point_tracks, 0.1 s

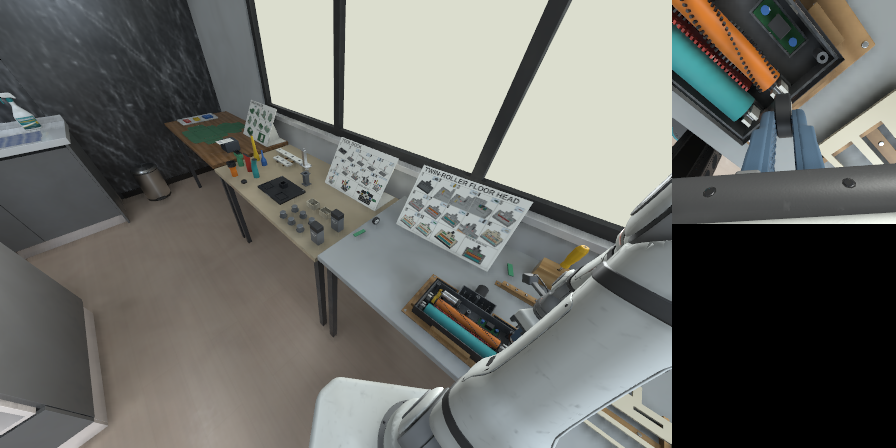R 492 303 596, 0 75 66, 100 -7 7, 13. Base. Camera 735, 0 -75 -66
0: (547.8, 315.2, 0.517)
1: (513.8, 337.4, 0.595)
2: (525.5, 336.2, 0.597)
base: (0.000, 0.000, 0.000)

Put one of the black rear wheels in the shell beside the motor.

0: (537.0, 301.8, 0.537)
1: (505.5, 324.0, 0.617)
2: (516.6, 324.7, 0.616)
